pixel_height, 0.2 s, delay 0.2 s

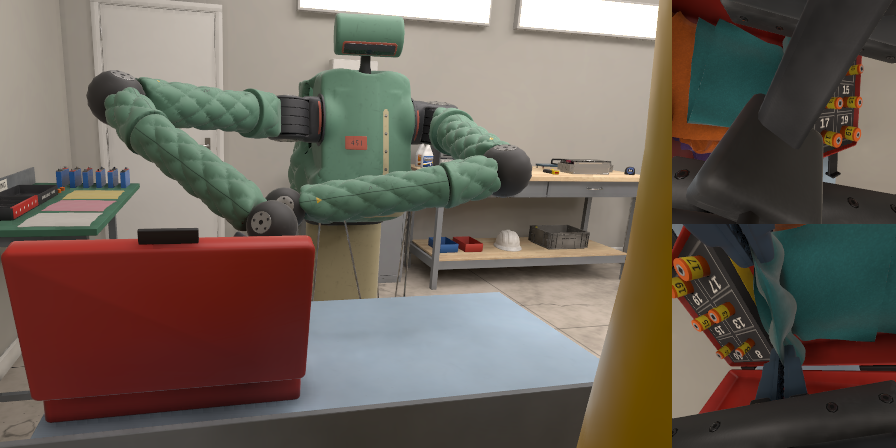R -206 381 817, -50 86 -14, 86 50 -2, 3. L -194 370 920, -47 80 -39, -87 -50 3, 3. Base. Camera 504, 1 22 97, 100 -4 0

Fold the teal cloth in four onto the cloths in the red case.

R225339099495499500497 L243310109497499502497 B500500500
